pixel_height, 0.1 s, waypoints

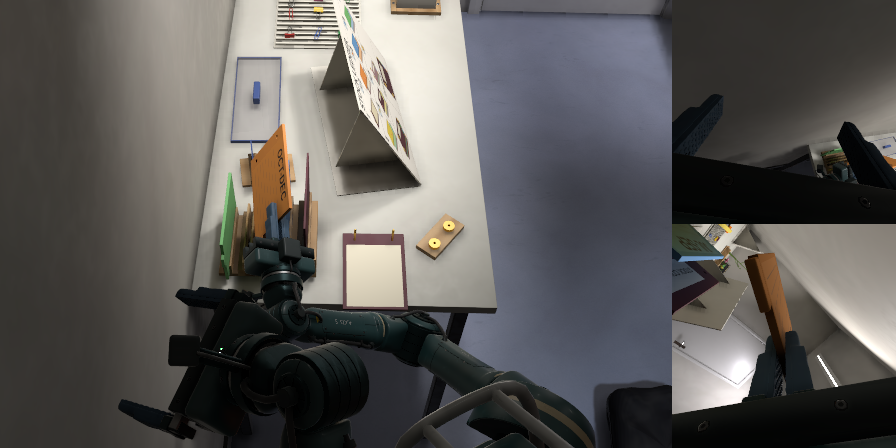R -88 1050 792, -11 -8 99, -85 -51 -13, 5. L -160 680 340, -75 52 40, 37 -18 91, 110. Base. Camera 1331, 1 81 59, 100 -1 0

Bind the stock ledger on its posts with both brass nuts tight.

R330214273492500564495 L162351650 B500500500
